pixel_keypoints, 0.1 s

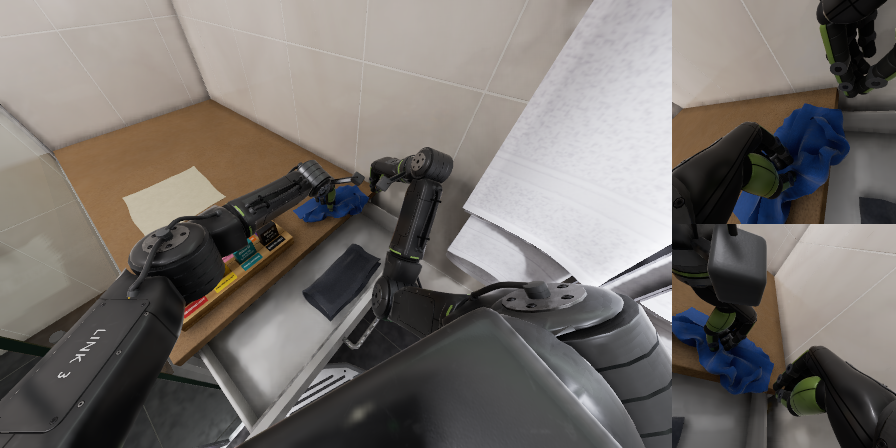R 121 -107 676, -8 47 88, -48 -79 38, 0, tips 14 43 123, 22 51 126, 3 50 125, -13 51 122, -28 53 110. L -16 -62 716, 11 63 77, -1 78 -63, 9, tips 15 -33 125, 21 -56 126, 4 -58 126, -13 -58 122, -28 -60 109. Base. Head -25 50. Camera 1351, 0 -64 -77

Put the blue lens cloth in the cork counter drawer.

R550403500541450500537442500t501504499i499498499m500500500r500500500l500500500 L489426502494474506494467498t500495500i500506500m500505500r500506500l500505500 B500500500 E499500
